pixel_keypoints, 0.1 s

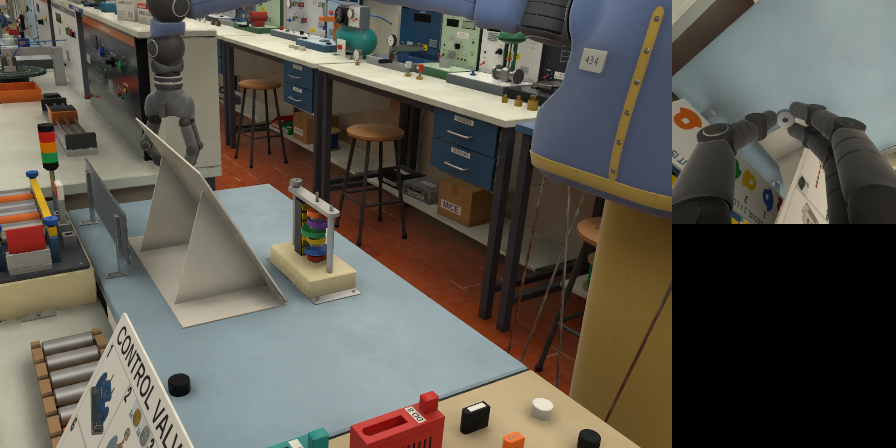R -370 -132 1483, -3 93 37, 99 8 -10, 13, tips 0 -20 176, 15 16 178, -15 16 177. Base. Camera 567, 3 -93 -37

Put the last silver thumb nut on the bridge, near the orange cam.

R352321482350401480359401485t500510496i500491497m500493497 B500500500
